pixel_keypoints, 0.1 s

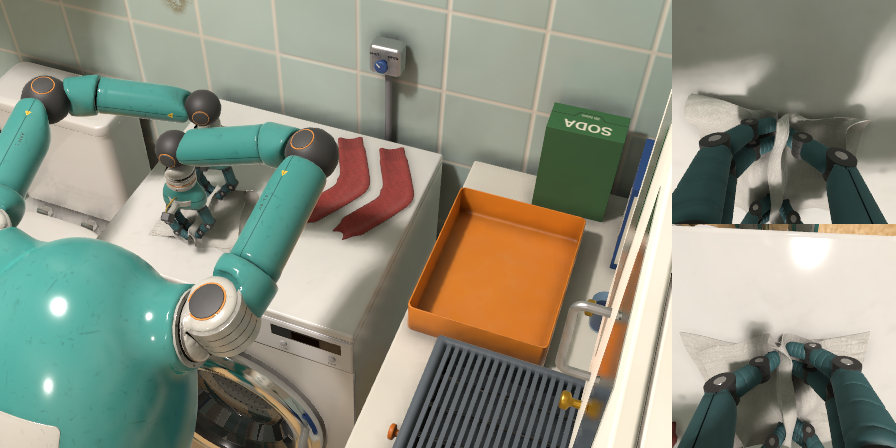R -297 16 1809, 3 67 74, -95 -21 23, 4, tips 0 -12 144, 12 9 144, -12 9 146. L -256 -65 1885, 3 70 71, 95 20 -23, 2, tips 0 5 143, 12 -15 144, -12 -14 145. Base. Camera 2181, -3 -69 -72

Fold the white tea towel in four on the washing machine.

R348450499361512499353509498t500528483i500482491m500476488 L374388499384452499378450498t500475484i500519492m500520491 B500500500
